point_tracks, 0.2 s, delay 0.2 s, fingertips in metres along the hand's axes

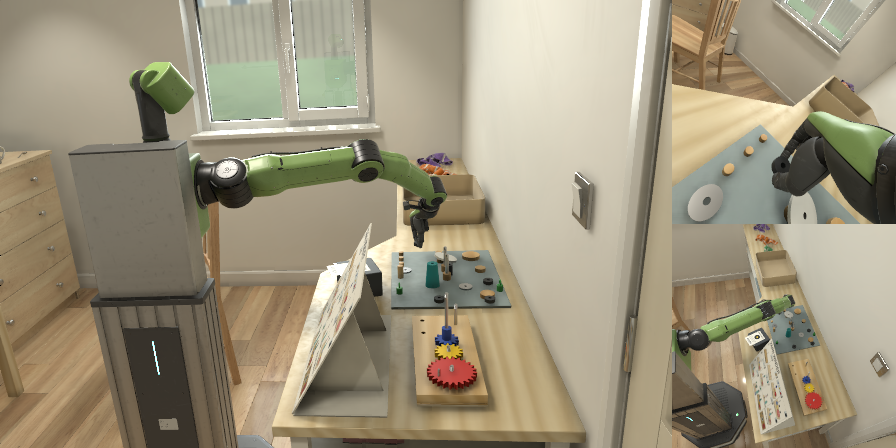R 262 57 1819, 6 94 33, -16 -31 94, 10, tips 15 30 124, 15 67 125, 6 45 63, -10 43 55. Base. Camera 737, -6 -94 -32
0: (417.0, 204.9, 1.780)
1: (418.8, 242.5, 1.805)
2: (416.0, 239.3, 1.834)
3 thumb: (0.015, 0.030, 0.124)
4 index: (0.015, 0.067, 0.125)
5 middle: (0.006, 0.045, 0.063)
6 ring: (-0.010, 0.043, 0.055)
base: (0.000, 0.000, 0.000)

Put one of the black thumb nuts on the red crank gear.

0: (416.1, 187.3, 1.758)
1: (418.2, 225.0, 1.788)
2: (414.8, 223.2, 1.805)
3 thumb: (0.016, 0.044, 0.120)
4 index: (0.017, 0.054, 0.122)
6 ring: (-0.010, 0.044, 0.055)
